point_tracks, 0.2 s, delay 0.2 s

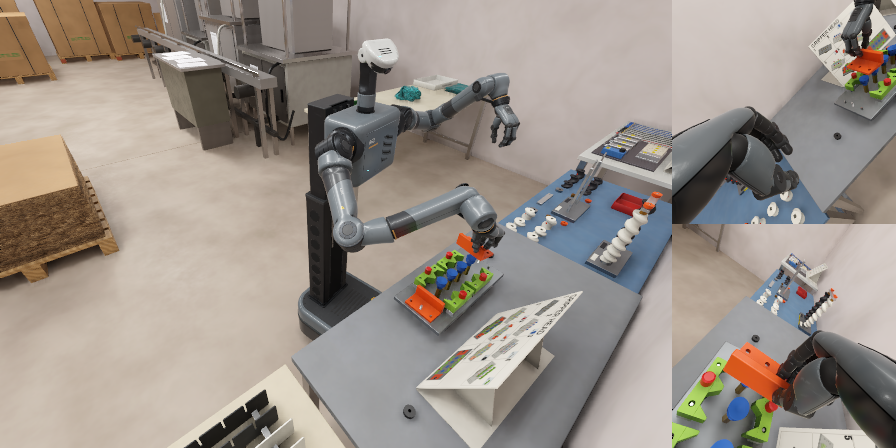R 463 76 1015, 0 76 65, 86 -33 39, 6, tips 16 35 123, 24 57 125, 6 58 124, -14 43 56. L 652 -330 1257, -2 79 61, -44 -55 71, 22, tips 17 -27 124, 25 -66 125, 6 -66 124, -13 -40 67. Base. Camera 898, 2 -79 -61
0: (490.1, 217.9, 0.936)
1: (475.4, 247.8, 1.010)
2: (480.8, 245.0, 1.020)
3: (0.016, 0.035, 0.123)
4: (0.024, 0.057, 0.125)
5: (0.006, 0.058, 0.124)
6: (-0.014, 0.043, 0.056)
10: (508.4, 110.2, 1.184)
11: (493.5, 138.7, 1.271)
12: (502.0, 142.5, 1.242)
13: (0.017, -0.027, 0.124)
14: (0.025, -0.066, 0.125)
15: (0.006, -0.066, 0.124)
16: (-0.013, -0.040, 0.067)
base: (0.000, 0.000, 0.000)

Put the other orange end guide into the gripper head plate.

0: (500.3, 218.1, 1.005)
1: (486.5, 245.7, 1.080)
2: (489.7, 243.1, 1.090)
3: (0.022, 0.065, 0.110)
4: (0.023, 0.040, 0.118)
5: (0.006, 0.044, 0.117)
6: (-0.013, 0.043, 0.056)
10: (508.3, 110.2, 1.184)
11: (493.4, 138.6, 1.272)
12: (502.0, 142.5, 1.242)
